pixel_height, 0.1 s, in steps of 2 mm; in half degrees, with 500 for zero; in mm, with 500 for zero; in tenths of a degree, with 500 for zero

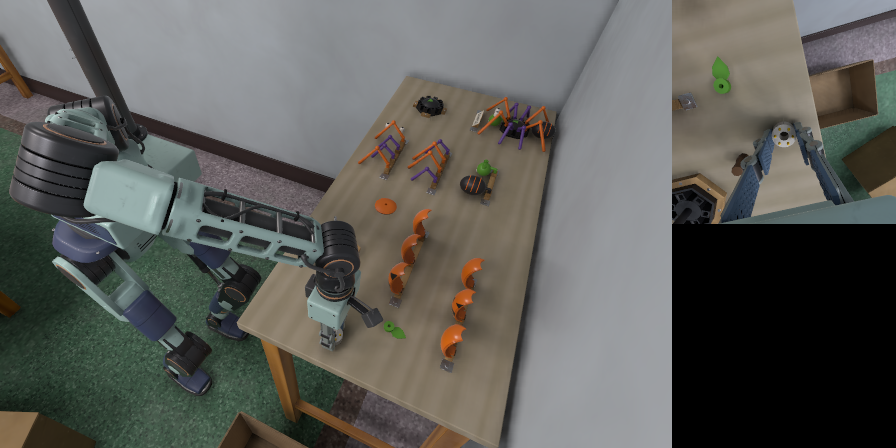R 4 746 346, -1 100 0, -42 0 -91, 36. Base. Camera 1569, 1 76 65, 100 -1 0

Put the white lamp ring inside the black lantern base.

R333329414500500500485
